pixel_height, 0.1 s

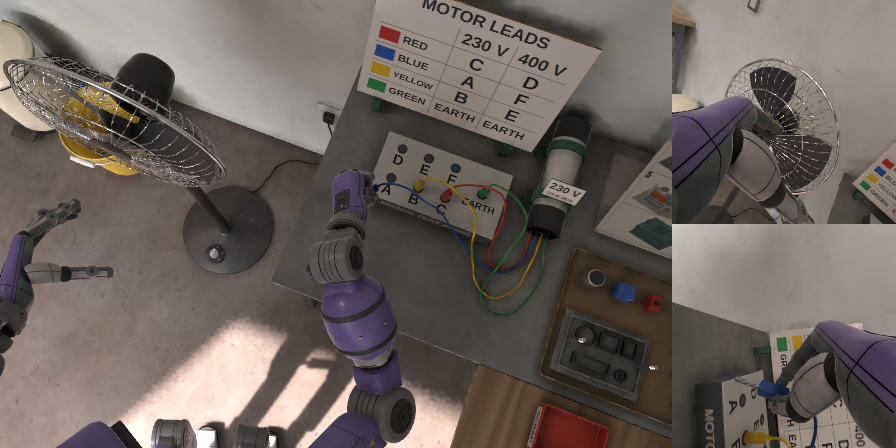R 74 988 310, 58 73 36, -36 -17 92, 4, tips 16 32 124, 17 57 126, 6 45 63, -10 43 55. L -359 783 166, 75 49 44, 52 -4 -85, 96, tips 15 12 123, 21 -106 124, 4 -106 125, -13 -107 122. Base. Camera 1132, 1 97 24, 100 -1 0

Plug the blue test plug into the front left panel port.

R375181145502492484496t502510497i501491496m500500500r500500500 L087238350 B500500500
